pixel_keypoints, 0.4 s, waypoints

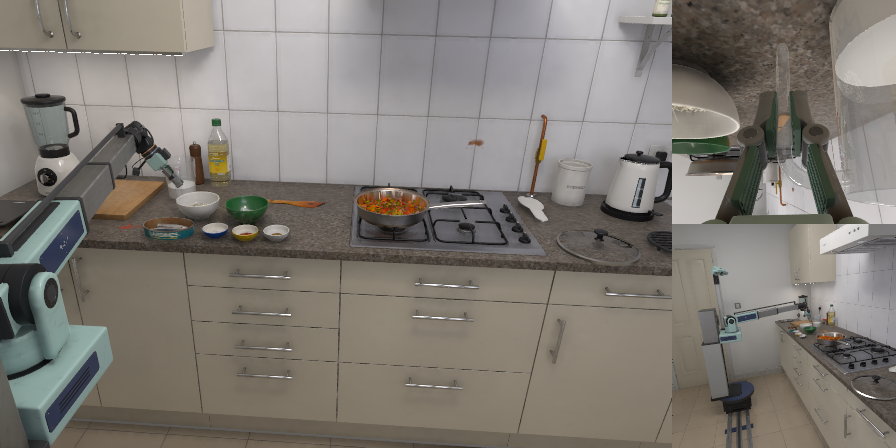R -589 -156 1819, 54 71 45, -18 -43 89, 9. Base. Camera 692, 2 -91 -41

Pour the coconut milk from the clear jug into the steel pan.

R318382490341421493341418488 B500500500
